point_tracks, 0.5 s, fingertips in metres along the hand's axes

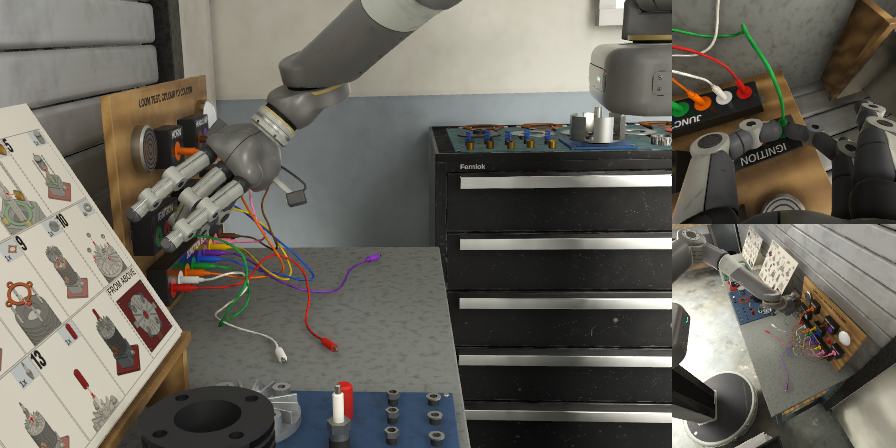R -210 11 1029, -65 76 -1, -12 -12 -99, 3, tips 0 -15 159, 30 100 175, 0 11 161, -30 95 177. Base. Camera 411, -3 -97 -24
0: (238.4, 164.4, 1.031)
1: (183.1, 232.0, 1.040)
2: (177.8, 230.2, 1.018)
3 thumb: (0.000, -0.015, 0.159)
4 index: (0.030, 0.100, 0.175)
5 middle: (0.000, 0.011, 0.161)
6 ring: (-0.030, 0.095, 0.177)
base: (0.000, 0.000, 0.000)

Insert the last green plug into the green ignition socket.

0: (233.1, 166.5, 1.033)
1: (177.6, 233.9, 1.041)
2: (172.9, 232.3, 1.022)
3 thumb: (0.000, 0.008, 0.141)
5 middle: (0.000, -0.025, 0.131)
6 ring: (-0.030, 0.094, 0.177)
